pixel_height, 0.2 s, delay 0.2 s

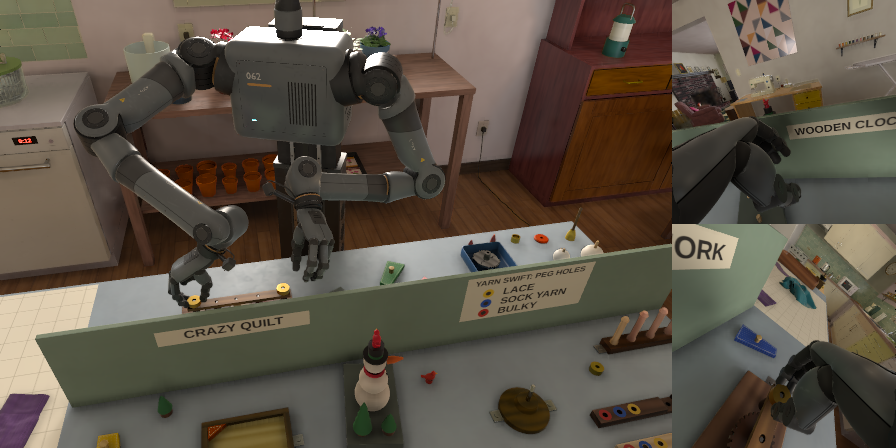R -328 831 816, 0 100 0, -98 0 -19, 21, tips 15 26 123, 25 64 125, 6 63 124, -14 42 56. L -67 732 810, -23 89 -40, -58 21 79, 39, tips 17 -19 124, 26 -75 125, 6 -75 124, -13 -40 66. Base. Camera 913, 0 60 80, 100 -1 0

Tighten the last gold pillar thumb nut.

R194298083501537500485t506530489i499482493m500484492r500501500 L303269181500500500501t500500500i500499500m500500500r500500499 B500500500
